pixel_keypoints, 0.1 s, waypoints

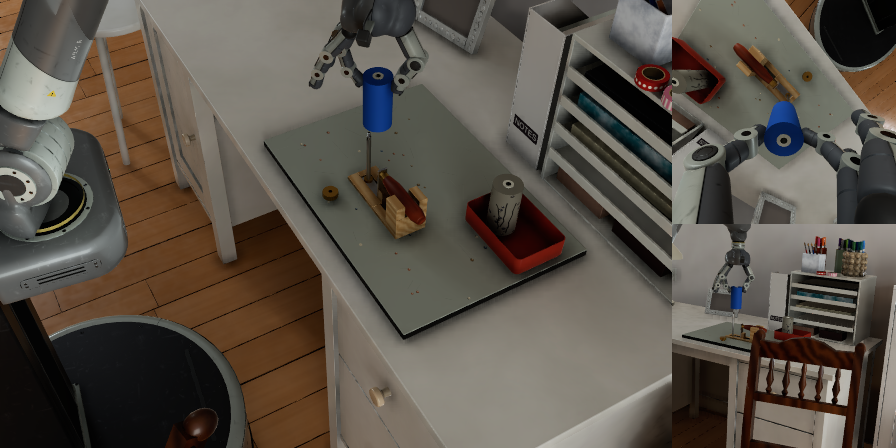R 68 -236 1319, 3 68 74, -94 -23 24, 42, tips 0 -34 175, 30 96 176, 0 31 177, -30 96 175. Base. Camera 1051, -2 -68 -73

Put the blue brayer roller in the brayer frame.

R535191497548291499520283496t500531488i500498501m500453478r500499500 B500500500
